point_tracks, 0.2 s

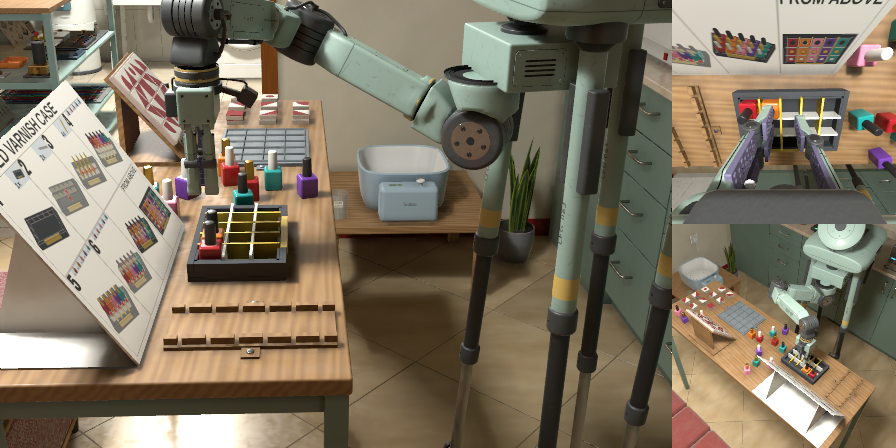R -199 -69 1239, 0 91 41, -3 -41 91, 27. Base. Camera 562, 1 -92 -40
0: (197.9, 99.9, 1.190)
1: (201.4, 183.0, 1.217)
2: (205.1, 172.0, 1.260)
base: (0.000, 0.000, 0.000)

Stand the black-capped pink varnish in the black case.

0: (197.8, 99.6, 1.191)
1: (201.5, 182.7, 1.218)
2: (205.1, 171.7, 1.261)
base: (0.004, -0.025, 0.000)
